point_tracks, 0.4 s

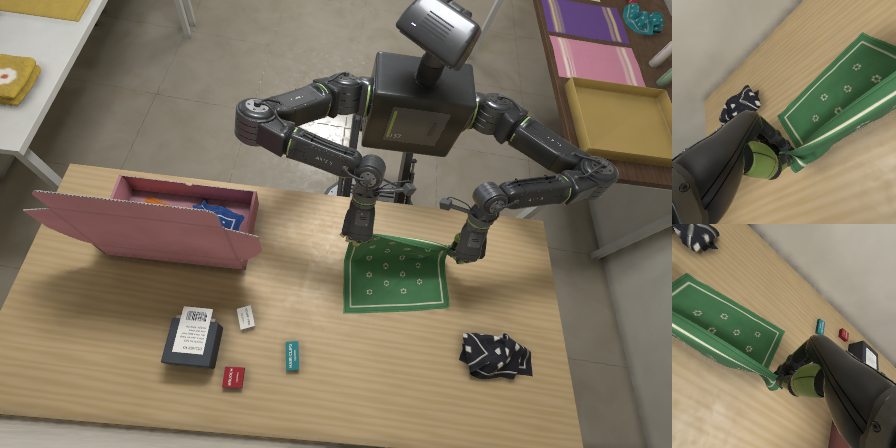R 66 28 1016, -9 23 97, -11 97 -24, 0, tips 13 46 124, 22 50 126, 3 52 126, -13 47 122, -28 49 109. L 338 80 1070, -7 22 97, 10 -97 22, 0, tips 14 -41 124, 22 -51 126, 4 -49 126, -13 -47 121, -28 -49 110. Base. Camera 1082, 10 -42 -90
0: (366.3, 223.1, 0.900)
1: (359.2, 229.5, 1.018)
2: (358.6, 236.6, 1.014)
3: (0.013, 0.046, 0.124)
4: (0.022, 0.050, 0.126)
5: (0.003, 0.052, 0.126)
6: (-0.013, 0.047, 0.122)
7: (-0.028, 0.049, 0.109)
10: (469.1, 243.7, 0.953)
11: (451.7, 247.1, 1.072)
12: (451.5, 253.9, 1.068)
13: (0.014, -0.041, 0.124)
14: (0.022, -0.051, 0.126)
15: (0.004, -0.049, 0.126)
16: (-0.013, -0.047, 0.121)
17: (-0.028, -0.049, 0.110)
base: (0.000, 0.000, 0.000)

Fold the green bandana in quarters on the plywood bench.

0: (364.3, 242.6, 0.891)
1: (357.3, 246.1, 1.010)
2: (356.6, 253.5, 1.006)
3: (0.019, 0.078, 0.108)
4: (0.019, 0.030, 0.117)
5: (0.005, 0.041, 0.121)
10: (469.0, 254.1, 0.947)
11: (451.5, 256.0, 1.066)
12: (451.3, 262.9, 1.062)
13: (0.019, -0.072, 0.108)
14: (0.019, -0.032, 0.117)
15: (0.005, -0.038, 0.120)
17: (-0.028, -0.049, 0.109)
